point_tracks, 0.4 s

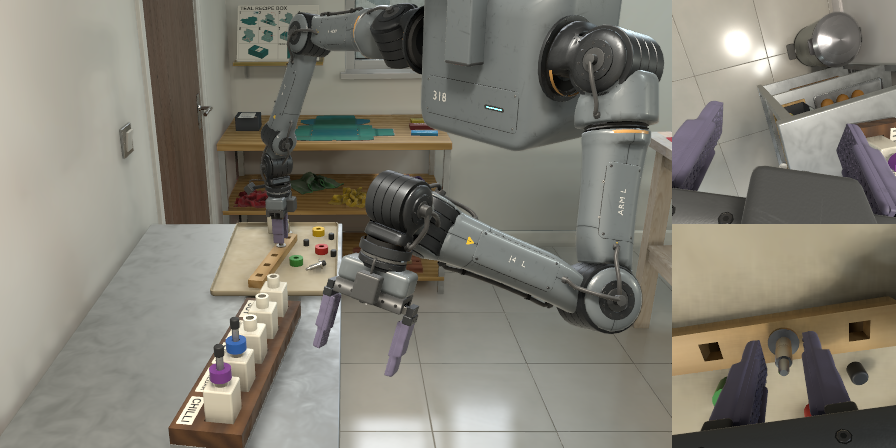R -153 34 1941, 2 93 37, 19 -36 91, 31. L 28 170 934, -26 95 16, -89 -30 33, 94. Camera 1640, -1 -93 -36
0: (277.6, 194.3, 1.897)
1: (277.3, 238.7, 1.918)
2: (282.1, 231.8, 1.965)
10: (379.8, 265.3, 0.915)
11: (317.9, 335.0, 0.953)
12: (395.1, 365.6, 0.916)

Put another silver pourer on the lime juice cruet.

0: (278.0, 196.1, 1.899)
1: (277.4, 240.4, 1.920)
2: (282.2, 233.4, 1.966)
10: (379.9, 265.3, 0.915)
11: (317.9, 335.0, 0.954)
12: (395.1, 365.7, 0.916)
